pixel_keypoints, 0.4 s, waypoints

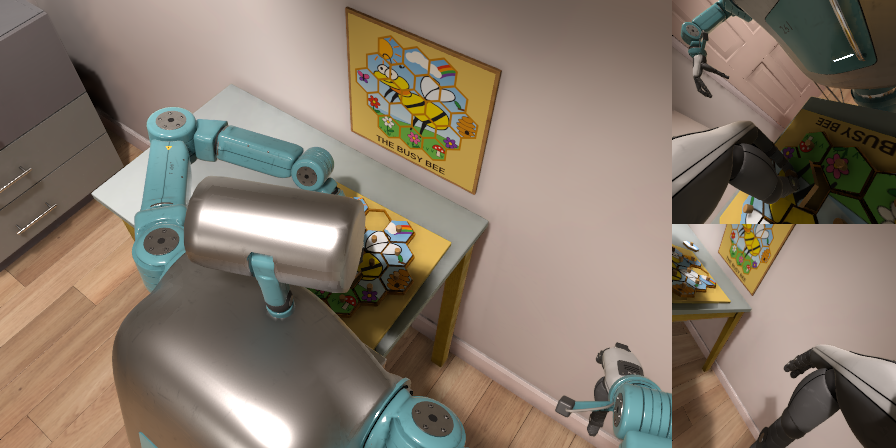R 406 260 918, 5 59 80, 39 -75 53, 96, tips 15 -12 123, 21 106 124, 4 106 125. L 21 82 1225, 6 59 80, -63 -61 49, 1, tips 15 -34 124, 16 -56 126, 6 -45 63. Base. Camera 1104, -5 -60 -80

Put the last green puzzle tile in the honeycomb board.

R787702500 L506508502506556500511563502t501489496i502511496m500500500 B500500500
